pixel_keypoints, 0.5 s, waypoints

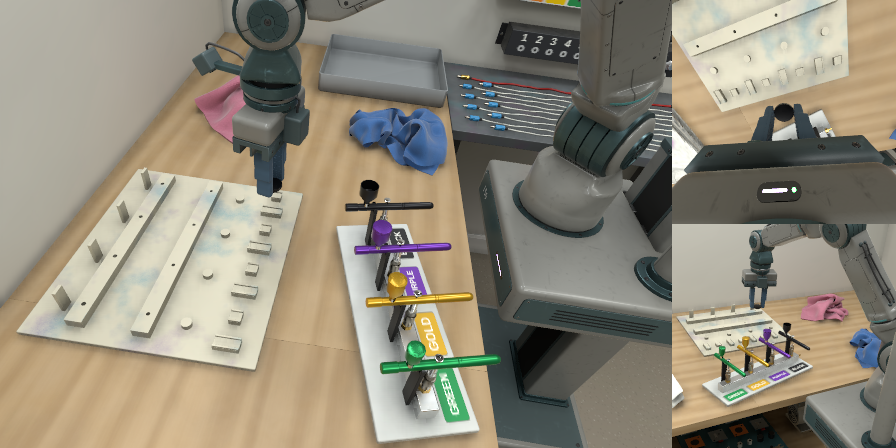R -90 -61 593, -11 71 69, 32 -64 70, 28. Base. Camera 1341, 9 -71 -70

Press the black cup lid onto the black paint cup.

R522306533511428546511415514 B500500500
